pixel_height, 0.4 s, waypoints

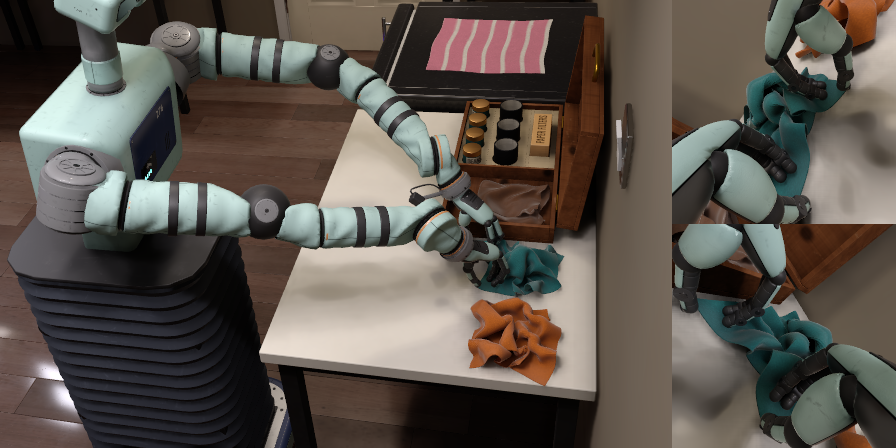R 171 1075 1137, 4 100 1, 98 -4 21, 13, tips 13 27 103, 18 51 104, 3 54 104. L 176 1074 1243, 3 100 -2, -84 3 54, 23, tips 12 -22 104, 18 -57 105, 4 -58 105. Base. Camera 1087, -6 62 78, 100 10 0

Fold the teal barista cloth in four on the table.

R484281008500500500487t502516495i499490496m501494498 L479244010500500500477t501485497i500509498m500506499
